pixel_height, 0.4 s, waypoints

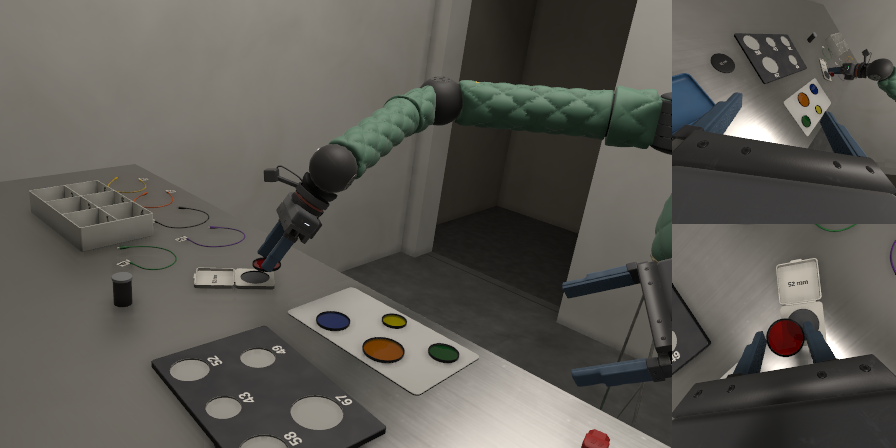R -88 475 1031, -53 84 -12, -23 0 97, 53. L 303 328 586, -79 50 36, 15 -40 90, 110. Camera 539, 3 36 93, 100 -9 0

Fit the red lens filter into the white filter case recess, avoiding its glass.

R271254056500502500493 L578330209
